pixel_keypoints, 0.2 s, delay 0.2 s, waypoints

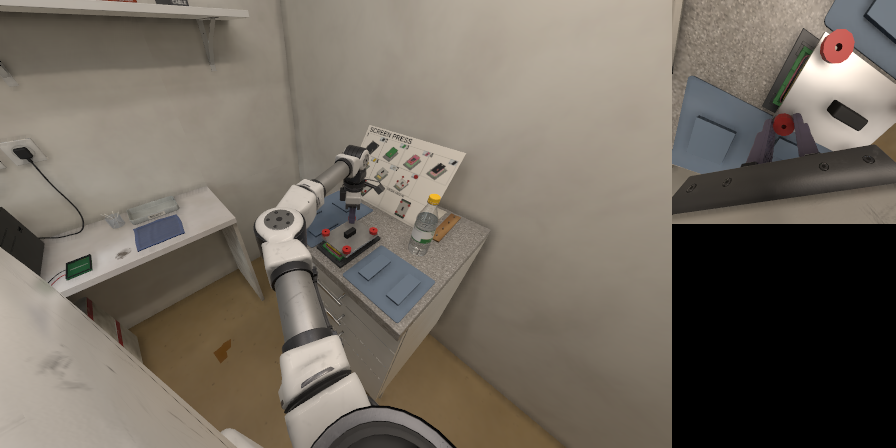R 58 -25 807, 0 77 64, -9 64 -76, 26. Base. Camera 557, 0 -77 -64

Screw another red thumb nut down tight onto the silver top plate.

R517445500518484491512491511 B500500500
